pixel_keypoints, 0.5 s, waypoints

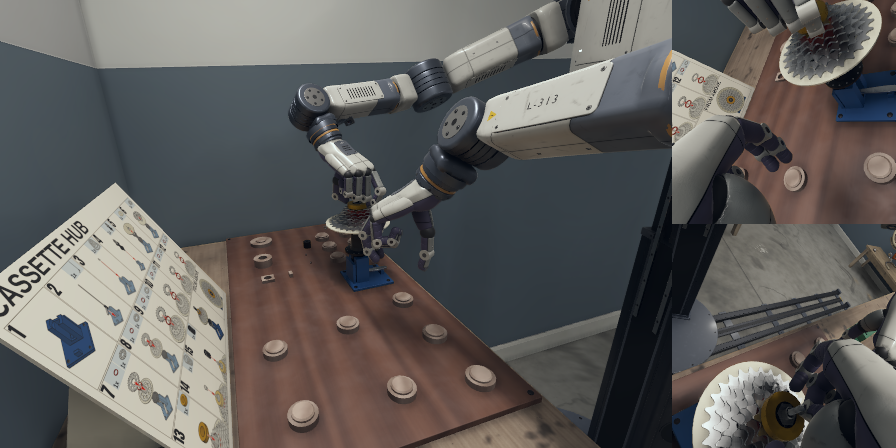R 43 -34 711, 5 94 34, 75 19 -63, 29, tips 16 17 107, 16 77 107, 6 44 74, -10 40 66, -21 40 59. L 102 54 561, 5 94 34, 85 14 -51, 61, tips 15 -8 124, 24 -85 125, 6 -85 125, -10 -40 66, -21 -39 60. Base. Camera 1210, -5 -94 -34

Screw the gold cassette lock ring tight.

R518385500513471497527477503t501506500i501490501m500500500r500500500l500500500 L563439499588557497538541501t500501500i500500500m500500500r500500499l500500500 B500500500
